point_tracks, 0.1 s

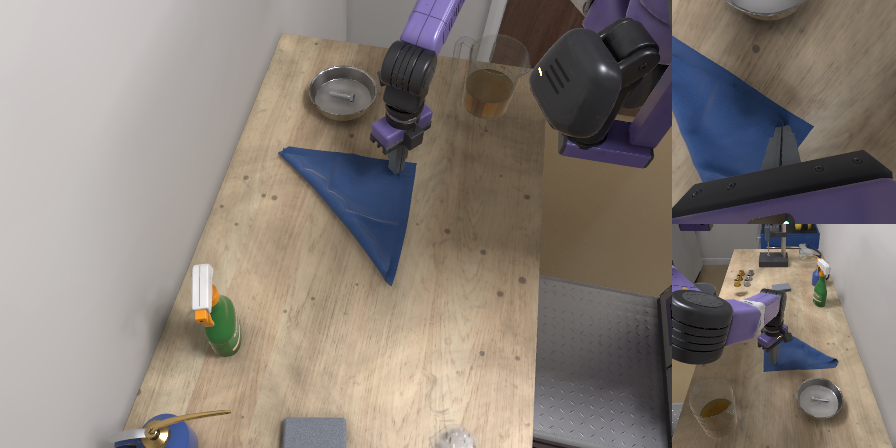R 123 -121 1148, 1 52 86, 81 -51 30, 1. Camera 950, -1 -52 -86
0: (400.5, 124.7, 1.045)
1: (391.5, 166.3, 1.145)
2: (399.4, 161.5, 1.151)

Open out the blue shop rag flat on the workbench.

0: (398.8, 119.0, 1.027)
1: (390.0, 161.7, 1.126)
2: (397.7, 156.9, 1.132)
